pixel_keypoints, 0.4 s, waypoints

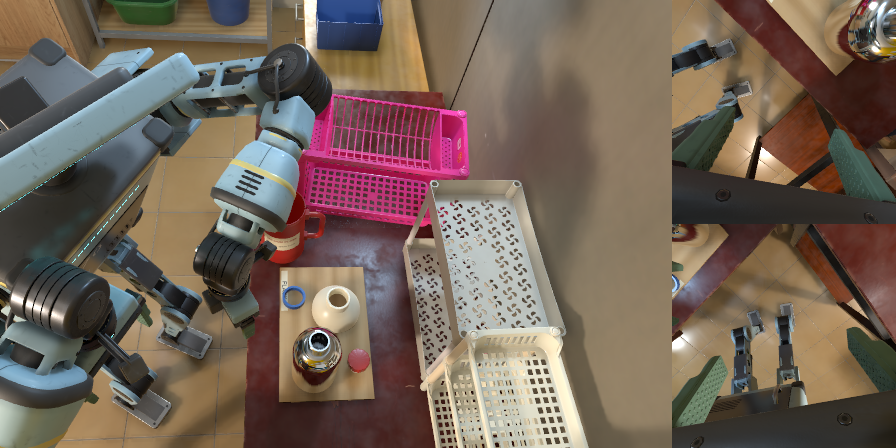R -305 184 709, -9 52 85, -43 75 -50, 110. L -185 161 941, -9 51 86, 55 74 -38, 86. Base. Camera 1211, 9 -52 -85

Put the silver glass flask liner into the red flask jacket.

R255650501 L394589501 B502475498
